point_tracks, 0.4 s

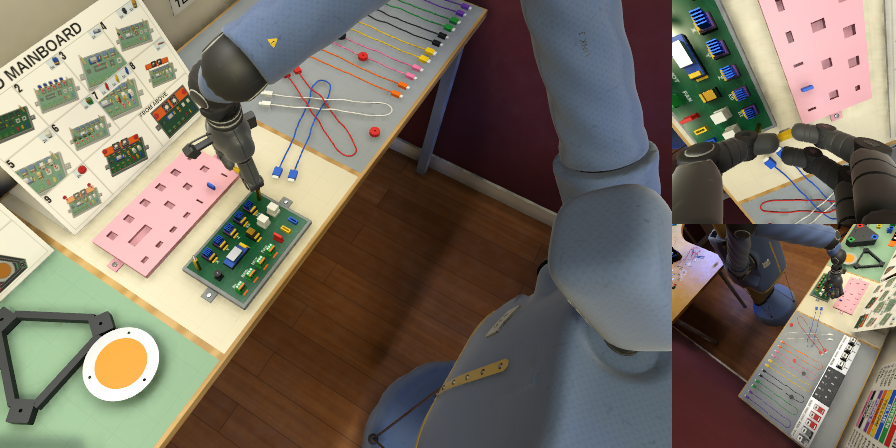R -186 -107 991, -2 39 92, -54 -78 31, 7, tips 0 -17 158, 15 18 160, -15 7 159. Base. Camera 1618, 3 -52 -85
0: (230.1, 135.4, 0.880)
1: (243.7, 173.9, 0.987)
2: (237.1, 163.7, 0.995)
3: (0.000, -0.017, 0.158)
4: (0.015, 0.018, 0.160)
5: (-0.015, 0.007, 0.159)
base: (0.000, 0.000, 0.000)

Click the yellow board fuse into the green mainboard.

0: (266.9, 167.3, 0.851)
1: (274.8, 201.6, 0.959)
2: (269.7, 193.5, 0.965)
3: (0.000, -0.013, 0.156)
4: (0.015, 0.013, 0.158)
